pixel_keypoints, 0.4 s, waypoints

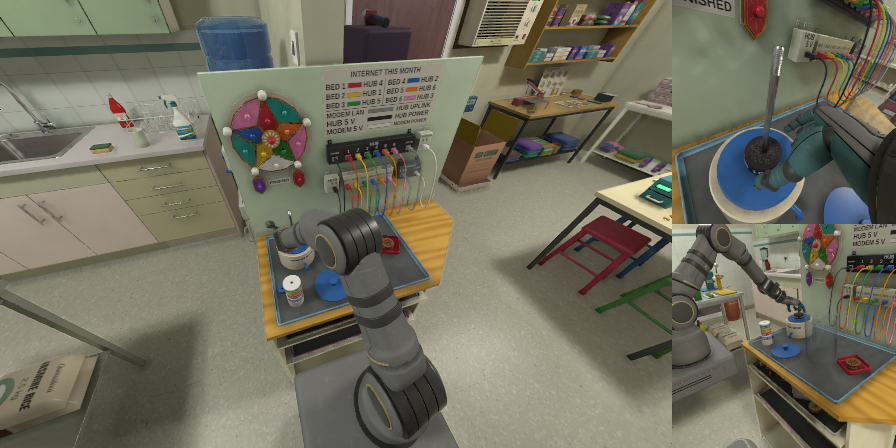R -148 45 843, -39 36 85, 68 -51 53, 49, tips 13 -2 104, 13 81 105, 6 36 62. Base. Head -18 44. Camera 766, 0 -72 -69

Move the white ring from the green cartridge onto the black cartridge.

R458561299448570352466562331t500500500i500500500m500500500 B500500500 E501500
